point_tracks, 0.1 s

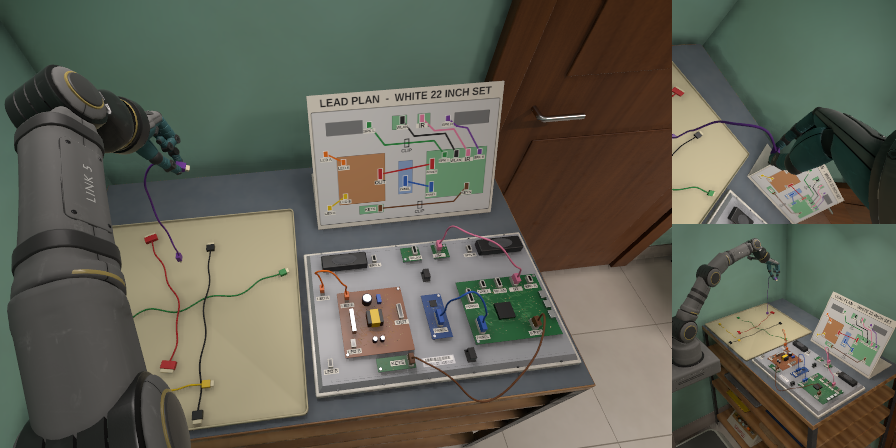R -241 -93 593, 27 53 80, -12 -81 57, 2, tips 12 28 105, 13 49 105, 6 37 53. Base. Camera 1601, 0 -59 -81
0: (118.4, 98.4, 0.496)
1: (174.0, 166.5, 0.586)
2: (175.7, 155.8, 0.599)
3: (0.012, 0.028, 0.105)
4: (0.013, 0.049, 0.105)
5: (0.006, 0.037, 0.053)
base: (0.000, 0.000, 0.000)

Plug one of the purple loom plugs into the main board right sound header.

0: (163.1, 95.4, 0.493)
1: (210.7, 164.4, 0.584)
2: (211.6, 154.8, 0.595)
3: (0.014, 0.039, 0.101)
4: (0.015, 0.038, 0.102)
